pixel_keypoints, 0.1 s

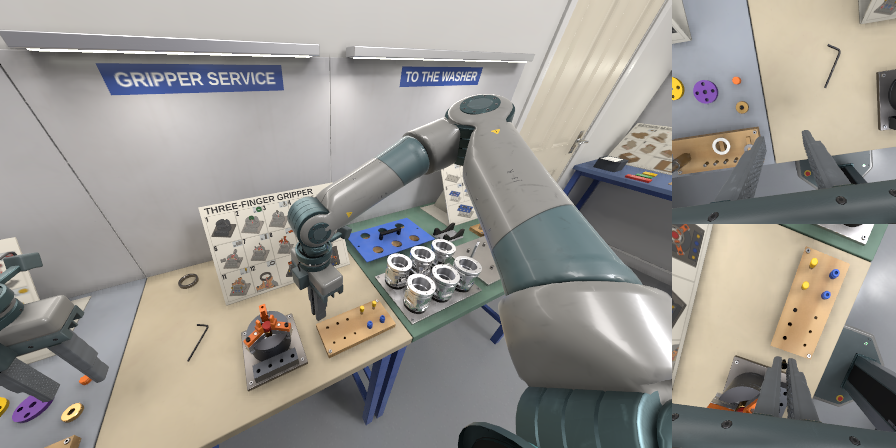R -42 209 536, 0 83 56, 59 45 -67, 9. L -435 261 373, 0 82 57, 91 -23 34, 54. Base. Camera 588, 0 -82 -57

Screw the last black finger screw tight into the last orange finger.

R450560489454611481460617500 L182676500 B500500500
